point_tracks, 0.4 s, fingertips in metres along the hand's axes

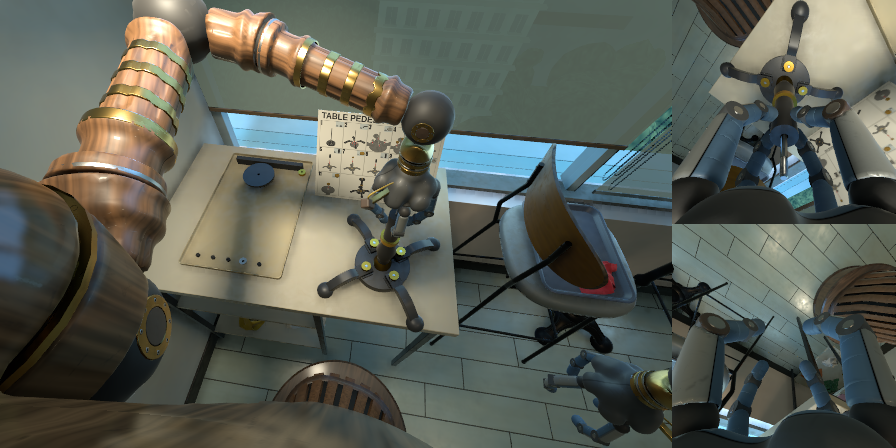R 558 396 662, 0 55 84, -95 -26 17, 80, tips 0 -50 179, 50 0 179, 0 50 179, -50 0 179. L 145 -11 690, 0 55 83, -99 -12 8, 32, tips 0 26 177, 26 0 178, 0 -25 177, -26 1 178. Base. Camera 1706, 0 -55 -84
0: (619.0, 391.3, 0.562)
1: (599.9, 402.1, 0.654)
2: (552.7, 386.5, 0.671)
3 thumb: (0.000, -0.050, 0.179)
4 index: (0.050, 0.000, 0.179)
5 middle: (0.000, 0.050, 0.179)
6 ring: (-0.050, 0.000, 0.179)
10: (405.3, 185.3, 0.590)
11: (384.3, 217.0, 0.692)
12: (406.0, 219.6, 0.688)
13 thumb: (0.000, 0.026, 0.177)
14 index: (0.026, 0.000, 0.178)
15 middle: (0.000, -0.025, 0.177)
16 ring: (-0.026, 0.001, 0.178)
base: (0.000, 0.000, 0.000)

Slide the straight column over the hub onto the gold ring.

0: (619.0, 391.4, 0.562)
1: (599.8, 402.1, 0.654)
2: (552.8, 386.6, 0.671)
10: (405.2, 185.2, 0.589)
11: (382.7, 216.7, 0.692)
12: (407.4, 219.7, 0.687)
13 thumb: (0.000, 0.030, 0.177)
14 index: (0.030, 0.000, 0.178)
15 middle: (0.000, -0.029, 0.177)
16 ring: (-0.029, 0.001, 0.178)
